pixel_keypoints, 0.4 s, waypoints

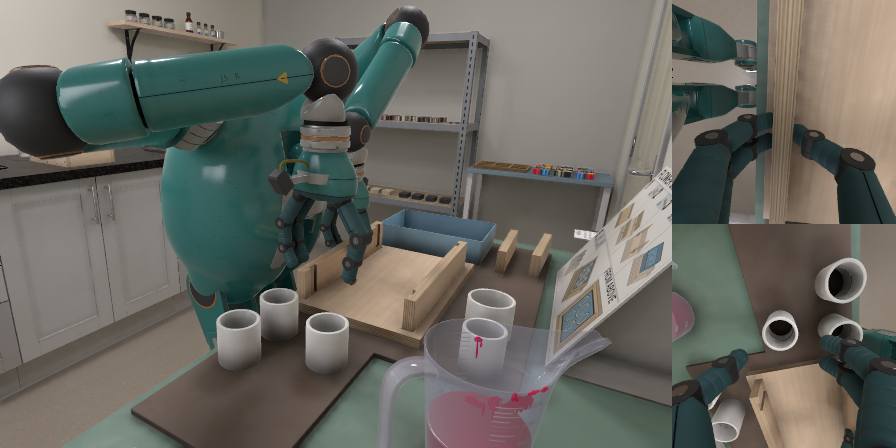R -18 50 547, -4 96 29, -78 -21 59, 71, tips 0 -45 145, 12 43 146, -12 43 146. L 20 46 858, -2 91 41, 87 22 -45, 11, tips 0 14 144, 12 -15 146, -12 -15 146. Base. Camera 1214, 3 -96 -28

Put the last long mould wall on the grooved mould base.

R488420500514571497459543502t500500500i500500500m500500500 L512458507514541509505537504t500471483i500526487m500526487
